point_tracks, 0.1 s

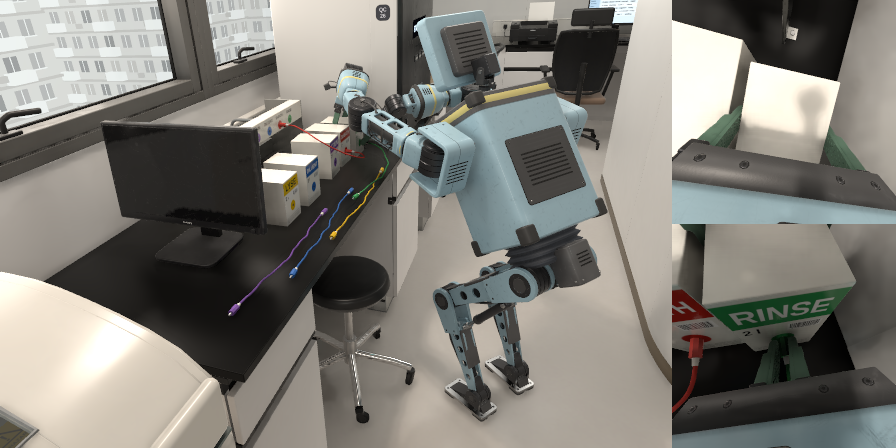R 114 -340 1965, -54 50 67, 36 -59 73, 13. L 13 -412 1972, -24 82 51, 35 -42 84, 100. Base. Camera 1504, -6 -89 -45
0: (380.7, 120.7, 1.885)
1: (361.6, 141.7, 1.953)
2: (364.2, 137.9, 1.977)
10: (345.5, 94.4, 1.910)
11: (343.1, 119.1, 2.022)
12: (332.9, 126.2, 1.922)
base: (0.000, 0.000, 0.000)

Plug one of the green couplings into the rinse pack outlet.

0: (380.7, 120.8, 1.885)
1: (360.9, 142.6, 1.947)
2: (364.8, 137.0, 1.984)
10: (345.6, 94.5, 1.910)
11: (343.5, 118.8, 2.026)
12: (332.4, 126.5, 1.918)
